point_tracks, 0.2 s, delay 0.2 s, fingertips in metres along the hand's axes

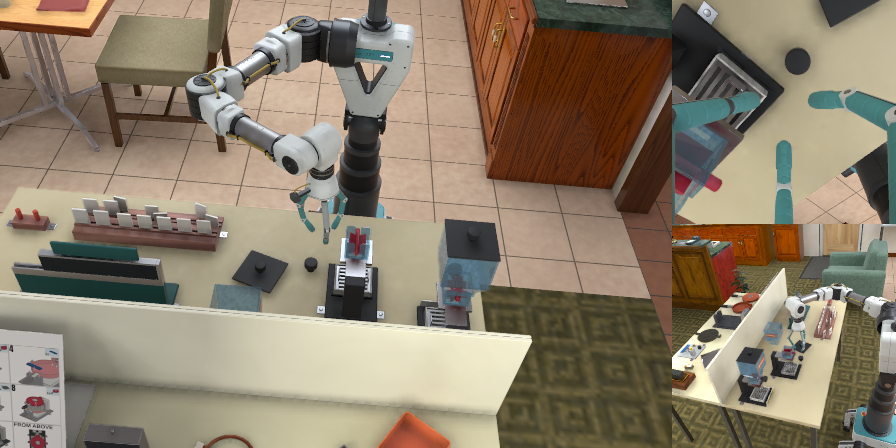R -31 19 1670, 1 69 72, -15 -71 69, 50, tips 0 -31 200, 27 16 200, -27 16 199. Camera 1357, 6 -70 -71
0: (321.8, 196.8, 1.584)
1: (324.8, 240.2, 1.646)
2: (321.1, 220.7, 1.694)
3 thumb: (0.000, -0.031, 0.200)
4 index: (0.027, 0.016, 0.200)
5 middle: (-0.027, 0.016, 0.199)

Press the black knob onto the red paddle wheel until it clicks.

0: (306.9, 212.7, 1.632)
1: (316.4, 254.8, 1.689)
2: (304.9, 238.7, 1.737)
5 middle: (-0.027, 0.016, 0.200)
